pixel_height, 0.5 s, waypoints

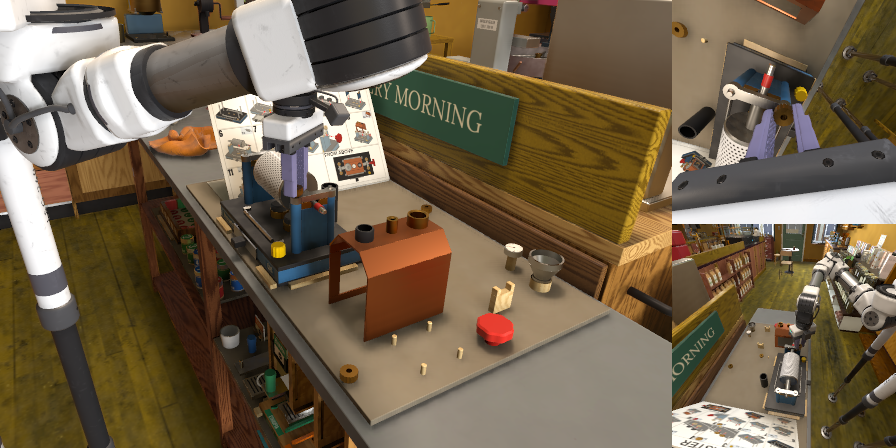R -59 319 753, 0 100 0, -43 0 -90, 22. Base. Camera 494, 1 46 89, 100 -2 0

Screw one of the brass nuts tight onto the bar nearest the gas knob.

R294185176500551500512 B500500500
